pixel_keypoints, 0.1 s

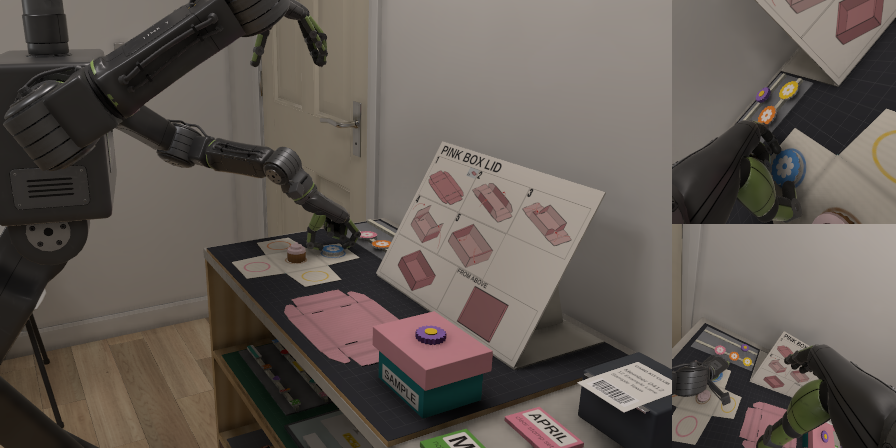R -90 -302 1260, 0 95 32, 96 -9 25, 96, tips 15 -12 123, 21 106 124, 4 106 125, -13 107 122, -28 104 102. L -8 60 1526, 0 95 32, -99 5 -15, 26, tips 17 -19 107, 16 -75 108, 6 -45 63, -10 -42 56, -22 -42 51. Base. Camera 1362, 0 -95 -32

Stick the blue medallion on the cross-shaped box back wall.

R449152500 L495462501489540501503538500t500496499i500505499m500500500r500500500l501500500 B500500500
